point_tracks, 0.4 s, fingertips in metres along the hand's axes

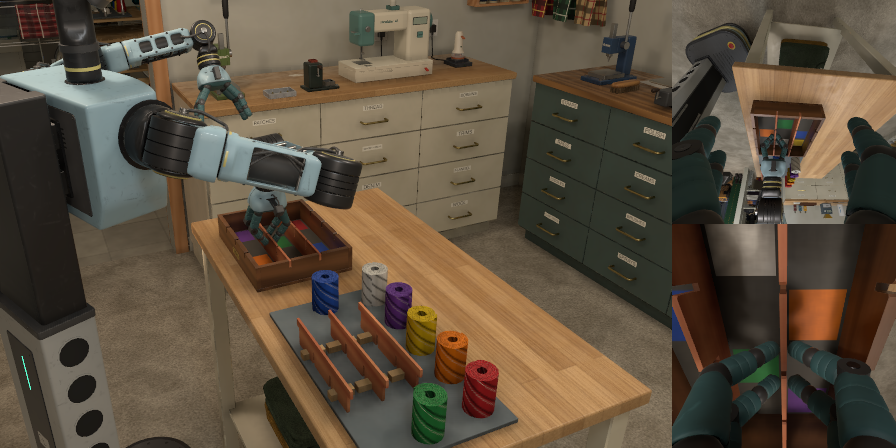R -161 26 1538, -5 84 54, -91 19 -38, 6, tips 19 -11 130, 19 11 130, -19 11 130, -19 -12 130. L -299 -281 1727, 25 97 1, 87 -22 44, 112, tips 19 66 131, 19 -66 131, -19 -66 131, -19 66 131. Base. Camera 748, 0 -90 -44
0: (266.0, 189.8, 1.474)
1: (271.6, 233.1, 1.543)
2: (260.9, 235.3, 1.533)
3 thumb: (0.019, -0.011, 0.130)
4 index: (0.019, 0.011, 0.130)
5 middle: (-0.019, 0.011, 0.130)
6 ring: (-0.019, -0.012, 0.130)
10: (210.5, 72.1, 1.726)
11: (245.0, 112.6, 1.756)
12: (197.8, 120.2, 1.698)
13 thumb: (0.019, 0.066, 0.131)
14 index: (0.019, -0.066, 0.131)
15 middle: (-0.019, -0.066, 0.131)
16 ring: (-0.019, 0.066, 0.131)
base: (0.000, 0.000, 0.000)

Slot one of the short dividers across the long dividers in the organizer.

0: (265.8, 187.1, 1.471)
1: (272.3, 230.3, 1.542)
2: (259.8, 232.9, 1.530)
3 thumb: (0.019, -0.013, 0.131)
4 index: (0.019, 0.013, 0.131)
5 middle: (-0.019, 0.013, 0.131)
6 ring: (-0.019, -0.014, 0.131)
10: (210.6, 72.2, 1.726)
11: (245.1, 112.6, 1.756)
12: (197.9, 120.2, 1.698)
